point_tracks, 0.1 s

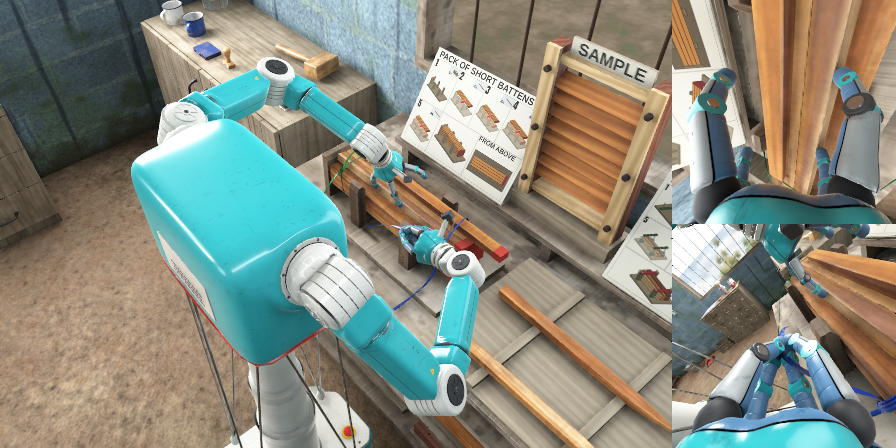R 172 19 1479, -52 -39 76, 33 73 60, 0, tips 0 -4 125, 7 0 126, 0 4 127, -7 0 127. L 173 -118 1645, 44 38 81, -3 91 -41, 126, tips 0 70 123, 69 0 123, 0 -69 123, -70 0 123. Base. Camera 2093, -6 -70 -71
0: (437.3, 251.8, 1.388)
1: (404.4, 227.9, 1.473)
2: (406.6, 233.8, 1.485)
3: (0.000, -0.004, 0.125)
4: (0.007, 0.000, 0.126)
5: (0.000, 0.004, 0.127)
6: (-0.007, 0.000, 0.127)
10: (381.9, 159.1, 1.548)
11: (398.9, 203.7, 1.616)
12: (398.5, 156.4, 1.675)
13: (0.000, 0.070, 0.123)
14: (0.069, 0.000, 0.123)
15: (0.000, -0.069, 0.123)
16: (-0.070, 0.000, 0.123)
base: (0.000, 0.000, 0.000)

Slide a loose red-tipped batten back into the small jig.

0: (437.5, 251.7, 1.389)
1: (404.7, 227.8, 1.474)
2: (406.8, 233.7, 1.486)
3: (0.000, 0.015, 0.114)
4: (-0.018, 0.000, 0.107)
5: (0.000, -0.024, 0.111)
6: (0.020, 0.000, 0.109)
10: (382.6, 157.5, 1.548)
11: (400.0, 199.3, 1.619)
12: (399.3, 156.6, 1.671)
13: (0.000, 0.064, 0.125)
16: (-0.064, 0.000, 0.125)
